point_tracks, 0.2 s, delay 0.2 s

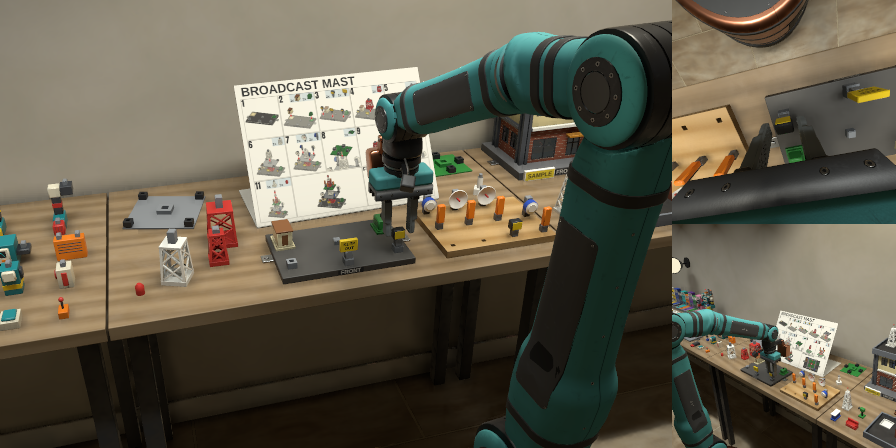R 120 6 1326, 1 87 48, -96 14 -24, 36. Camera 707, 0 -88 -48
0: (400.2, 168.8, 1.268)
1: (411.4, 224.1, 1.333)
2: (384.0, 228.2, 1.319)

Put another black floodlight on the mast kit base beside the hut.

0: (435.3, 144.7, 1.260)
1: (445.7, 201.5, 1.325)
2: (416.8, 205.5, 1.311)
